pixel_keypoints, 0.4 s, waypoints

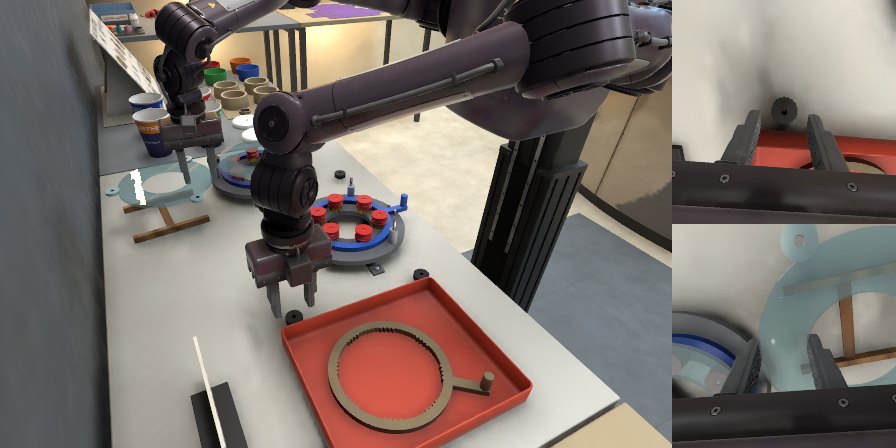R -280 -102 860, -1 81 59, -92 23 -33, 42. L -66 120 636, -1 81 59, 90 -25 36, 43. Base. Camera 519, 1 -81 -59

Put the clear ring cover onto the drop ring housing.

R425337468441420468419426473 L452524500 B500500500
